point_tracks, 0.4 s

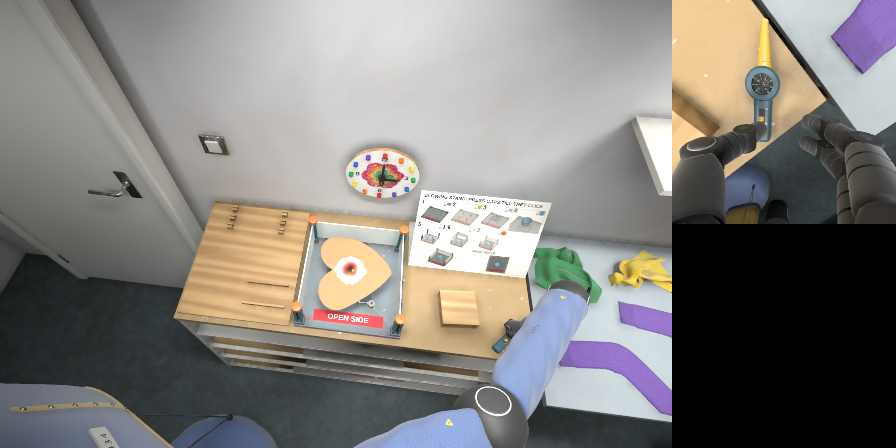R 575 378 1217, 0 53 85, 63 66 -41, 44, tips 0 -34 176, 15 33 178, -15 33 178. Base. Camera 1312, 0 -53 -85
0: (537.0, 333.6, 1.115)
1: (511.6, 336.6, 1.230)
2: (528.4, 352.9, 1.204)
3: (0.000, -0.034, 0.176)
4: (0.015, 0.033, 0.178)
5: (-0.015, 0.033, 0.178)
base: (0.000, 0.000, 0.000)

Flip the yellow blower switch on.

0: (532.7, 336.3, 1.138)
1: (508.3, 338.8, 1.253)
2: (524.8, 354.8, 1.227)
